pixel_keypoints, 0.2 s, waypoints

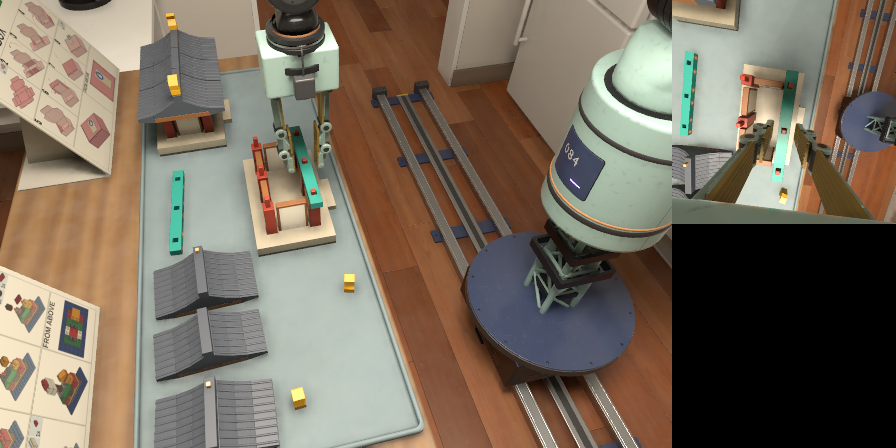R -60 -129 952, 1 65 76, 97 -18 15, 42. Camera 771, 0 -65 -76

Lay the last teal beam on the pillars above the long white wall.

R463304482450389483482381484
